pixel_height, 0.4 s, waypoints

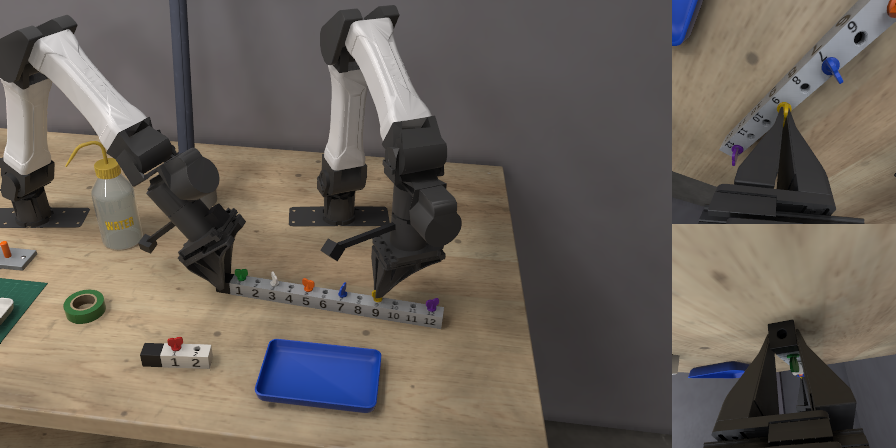R -186 690 834, 60 79 -14, 22 0 97, 25. L 77 666 778, 0 100 -1, -32 1 95, 2. Camera 710, 1 57 82, 100 -1 0

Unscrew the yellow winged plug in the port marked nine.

R220278020501500501490 L378290044500543500530
